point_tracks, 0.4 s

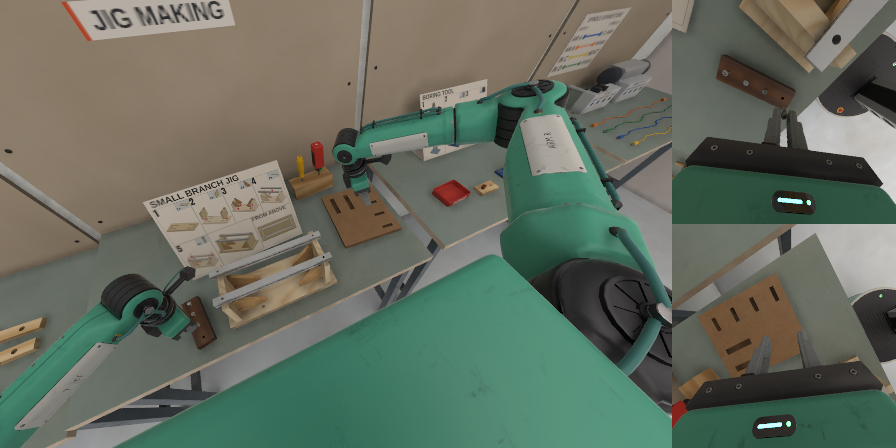R 100 -90 765, 34 55 76, 9 79 -61, 38. L -386 267 603, 0 61 79, 82 46 -35, 10. Base. Camera 765, 0 -62 -79
0: (355.5, 169.8, 0.673)
1: (363.7, 189.9, 0.783)
2: (366.7, 202.5, 0.747)
10: (160.4, 310.5, 0.508)
11: (191.4, 328.1, 0.598)
12: (184.7, 321.2, 0.609)
base: (0.000, 0.000, 0.000)

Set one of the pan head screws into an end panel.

0: (355.6, 169.8, 0.674)
1: (363.7, 189.9, 0.783)
2: (366.7, 202.5, 0.748)
10: (166.4, 279.8, 0.470)
11: (195.4, 303.8, 0.560)
12: (194.1, 296.8, 0.570)
base: (0.000, 0.000, 0.001)
